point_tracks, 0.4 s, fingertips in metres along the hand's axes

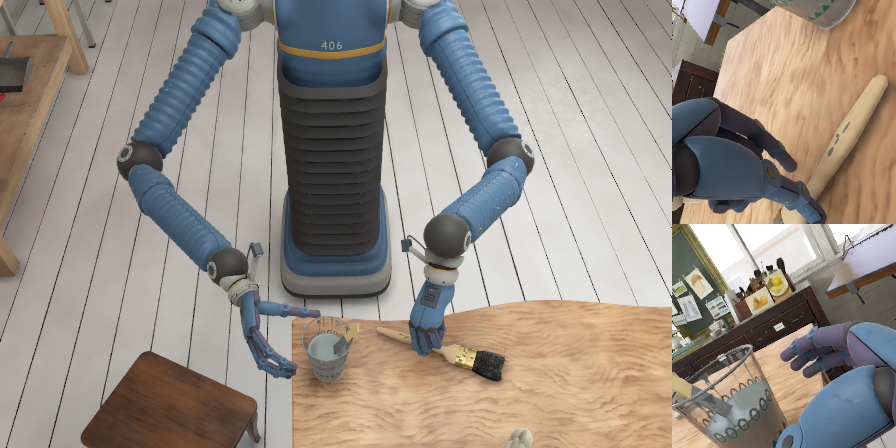R -64 228 1200, 92 39 -7, -32 63 -70, 116, tips 15 -27 139, 23 111 142, 6 111 142, -11 112 137. L 196 236 1237, 24 71 66, 52 -67 52, 22, tips 16 -14 144, 15 -66 142, 6 -36 79, -9 -32 70. Camera 2014, -1 -65 -76
0: (247.1, 314.1, 1.209)
1: (314.4, 313.1, 1.248)
2: (289.3, 366.1, 1.152)
3 thumb: (0.015, -0.027, 0.139)
4 index: (0.023, 0.111, 0.142)
5 middle: (0.006, 0.111, 0.142)
6 ring: (-0.011, 0.112, 0.137)
10: (422.6, 302.3, 1.158)
11: (435.9, 331.0, 1.248)
12: (426.8, 347.1, 1.226)
13 thumb: (0.016, -0.014, 0.144)
14 index: (0.015, -0.066, 0.142)
15 middle: (0.006, -0.036, 0.079)
16 ring: (-0.009, -0.032, 0.070)

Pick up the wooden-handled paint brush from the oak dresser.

0: (269.0, 323.4, 1.202)
1: (335.9, 322.3, 1.241)
2: (312.4, 376.3, 1.145)
3 thumb: (0.015, -0.024, 0.140)
4 index: (0.023, 0.107, 0.142)
5 middle: (0.006, 0.107, 0.142)
6 ring: (-0.011, 0.108, 0.137)
10: (422.5, 306.3, 1.167)
11: (434.6, 336.3, 1.255)
12: (427.7, 348.7, 1.238)
13 thumb: (0.015, -0.020, 0.145)
14 index: (0.015, -0.062, 0.142)
15 middle: (0.006, -0.035, 0.080)
16 ring: (-0.009, -0.032, 0.071)
